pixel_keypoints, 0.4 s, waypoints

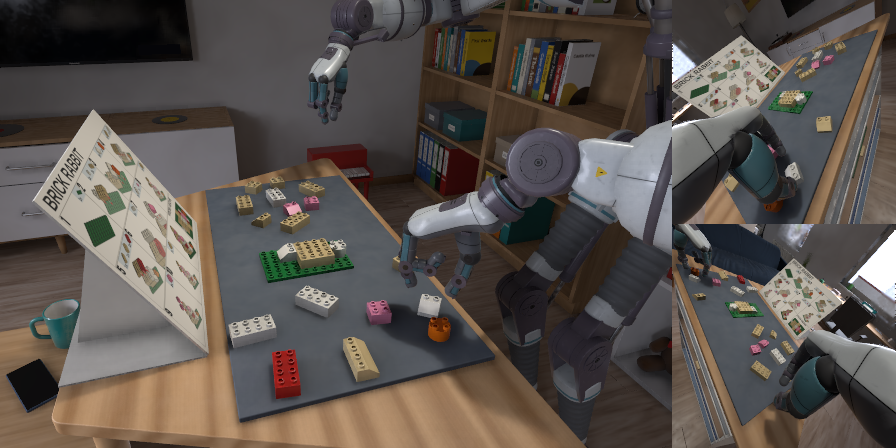R -18 -276 1146, -1 88 47, -64 36 -68, 4, tips 21 40 153, 24 75 155, 8 54 93. L 149 89 705, -3 88 48, 94 19 -28, 25, tips 21 -26 153, 22 -89 155, 8 -54 93. Camera 471, 1 -88 -47

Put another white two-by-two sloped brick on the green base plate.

R492262500495335500489338500t500500500i500500500m500500500 L604512518608616516578604519t500500500i500500500m500500500
